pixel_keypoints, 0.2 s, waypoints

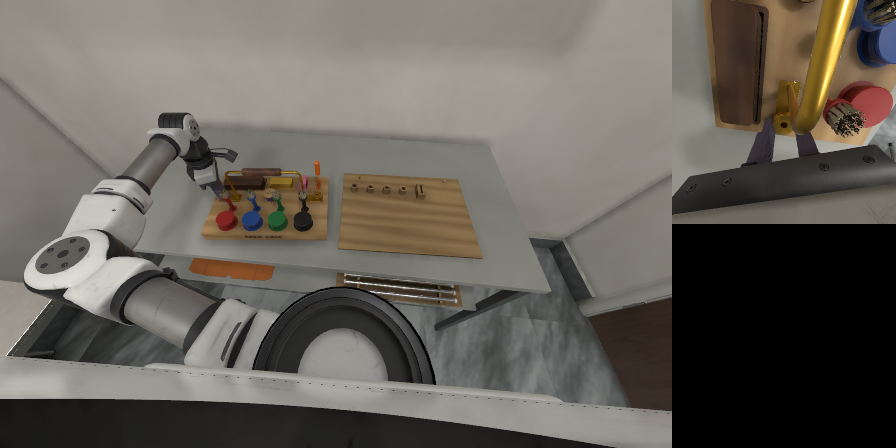R -364 -100 711, 1 56 83, 36 77 -52, 26. Base. Head 4 56. Camera 598, 0 -56 -83

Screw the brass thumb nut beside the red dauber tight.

R366407500387445497383458503 B500500500
